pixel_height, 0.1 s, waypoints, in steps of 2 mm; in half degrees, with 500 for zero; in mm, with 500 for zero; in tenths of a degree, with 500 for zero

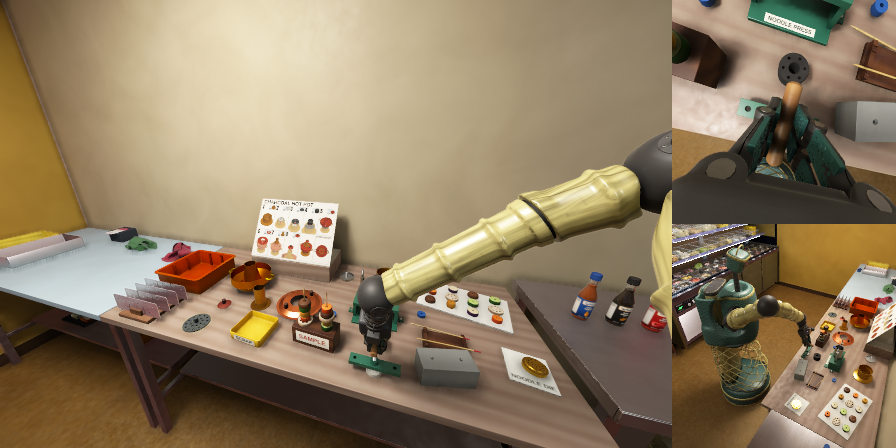R 116 534 504, 11 94 33, 95 0 -30, 18. Base. Camera 1451, 0 32 95, 100 0 0

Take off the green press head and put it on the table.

R375340459500500500521 B500500501
